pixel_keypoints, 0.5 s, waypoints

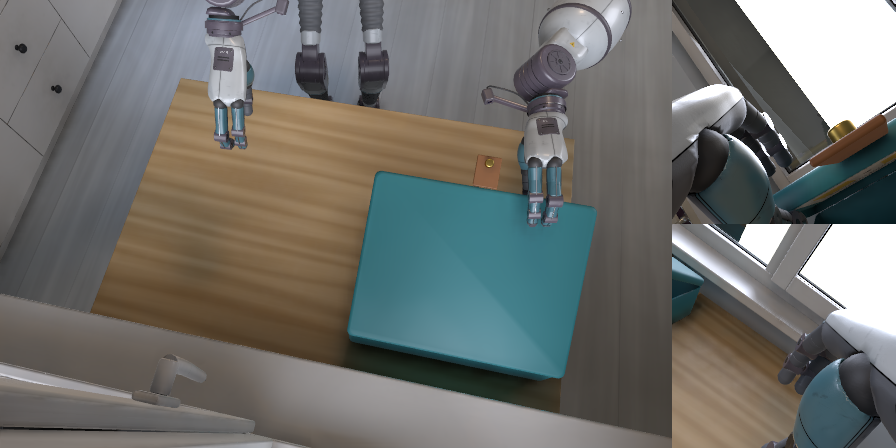R -182 -194 1020, 2 53 84, -13 84 -53, 65, tips 21 16 153, 30 101 155, 6 101 155. L 350 -26 933, 3 94 35, 12 -35 93, 48, tips 21 -23 153, 30 -91 154, 6 -92 154. Camera 1873, -4 -37 -93

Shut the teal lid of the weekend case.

R395278499411326499401374499t500500500i500500500m500500500 L696377539687468528695483534t500498500m500500499
